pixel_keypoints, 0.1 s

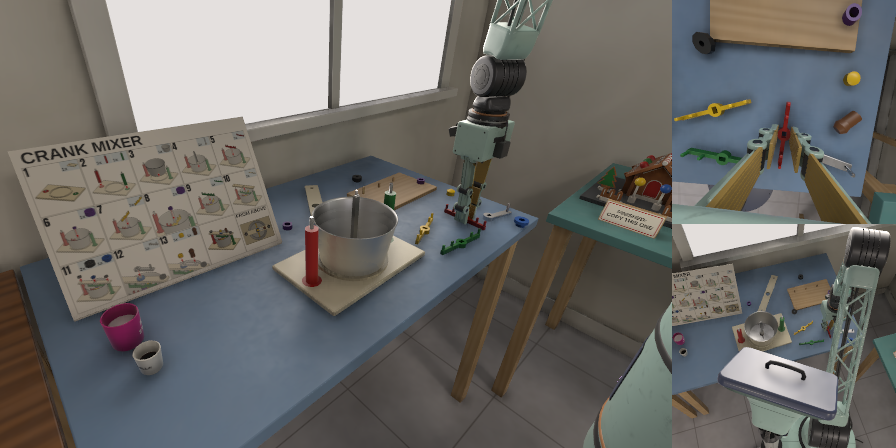R 344 -32 982, -3 86 51, 77 -31 56, 23. Base. Camera 488, 3 -86 -51

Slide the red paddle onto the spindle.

R639411493625477496633471490 B500500500
